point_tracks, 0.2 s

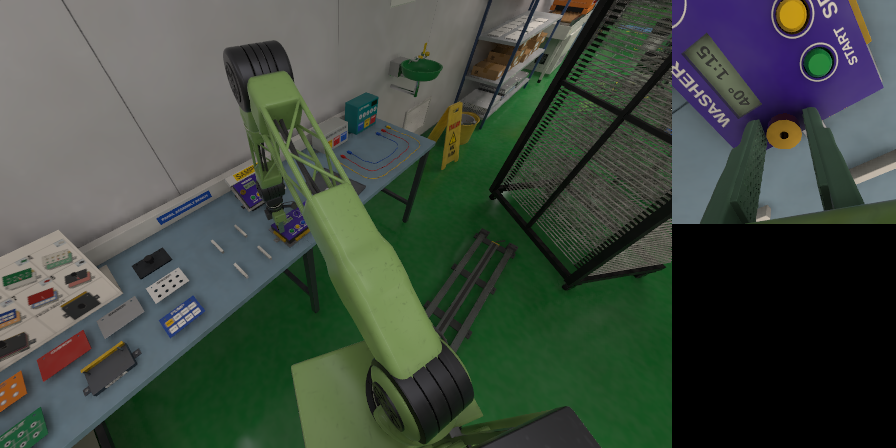R -250 20 1170, 0 66 75, 49 66 -57, 32. Base. Camera 934, 0 -66 -75
0: (274.9, 209.0, 1.079)
1: (277.4, 223.7, 1.185)
2: (281.6, 231.5, 1.155)
base: (0.000, 0.000, 0.000)

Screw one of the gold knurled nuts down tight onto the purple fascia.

0: (275.0, 208.9, 1.080)
1: (275.6, 224.6, 1.181)
2: (283.4, 230.5, 1.159)
